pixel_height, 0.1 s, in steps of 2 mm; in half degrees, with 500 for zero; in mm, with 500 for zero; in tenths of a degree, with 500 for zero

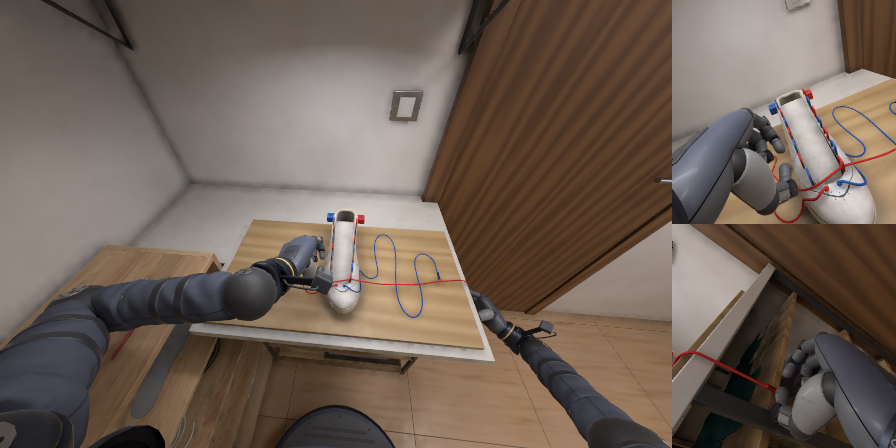R 378 665 334, -97 -3 23, 22 9 97, 5, tips 17 33 107, 18 61 108, 6 43 74, -10 40 66, -21 39 60. L -31 435 308, 37 89 26, -6 30 -95, 5, tips 17 -33 106, 18 -62 108, 7 -43 74, -10 -40 66, -21 -39 60. Base. Camera 1416, 0 70 71, 100 0 0

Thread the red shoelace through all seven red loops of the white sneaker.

Rt500500500i499500500m500500500r500500500l500500500 L322263491500500500501t500500500i500500500m500500500r500500499l500500500 B500500500
